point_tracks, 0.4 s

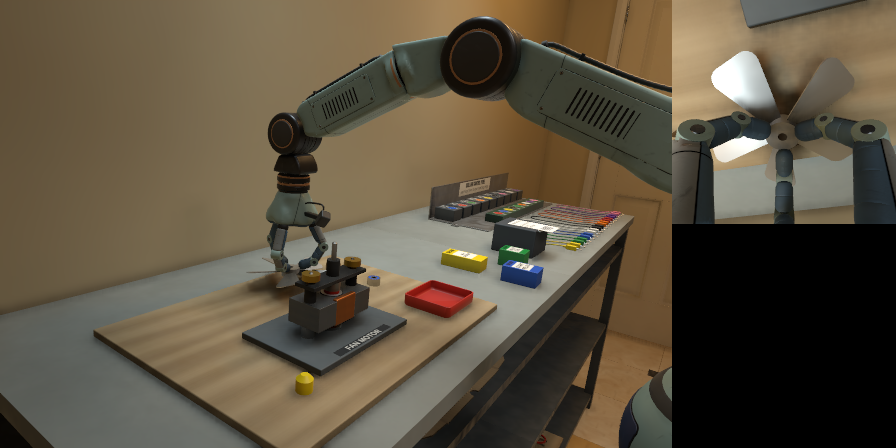R -86 84 928, -6 97 23, -98 -1 -20, 27, tips 0 -23 132, 18 10 132, -18 11 132. Base. Camera 353, 7 -97 -24
0: (291.6, 205.2, 0.900)
1: (301.6, 267.5, 0.932)
2: (276.8, 267.6, 0.923)
3: (0.000, -0.023, 0.132)
4: (0.018, 0.010, 0.132)
5: (-0.018, 0.011, 0.132)
base: (0.000, 0.000, 0.000)

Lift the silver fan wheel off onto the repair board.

0: (290.6, 218.0, 0.906)
1: (297.1, 279.3, 0.937)
2: (280.2, 279.6, 0.931)
3: (0.000, -0.020, 0.131)
4: (0.015, 0.009, 0.130)
5: (-0.015, 0.009, 0.131)
